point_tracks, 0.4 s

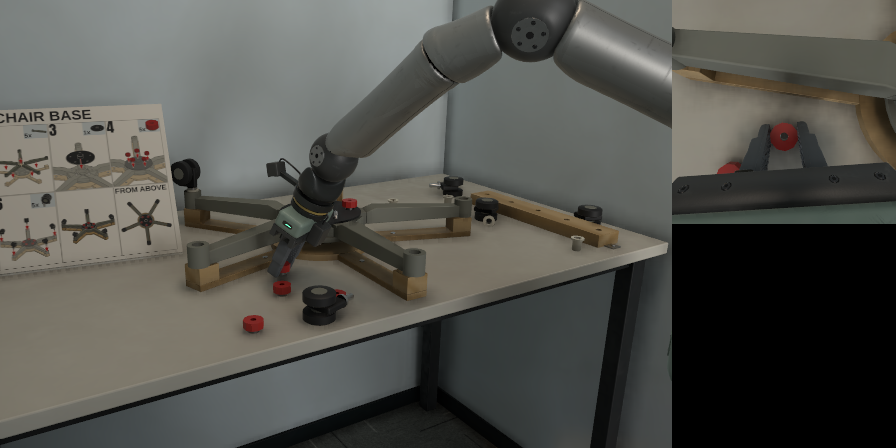R -94 71 1121, -41 79 46, 46 -26 85, 29. Camera 427, 1 -95 -30
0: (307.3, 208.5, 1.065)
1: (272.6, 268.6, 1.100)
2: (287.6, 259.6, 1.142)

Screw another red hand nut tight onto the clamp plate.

0: (308.4, 164.4, 1.069)
1: (275.4, 224.9, 1.108)
2: (287.3, 219.0, 1.141)
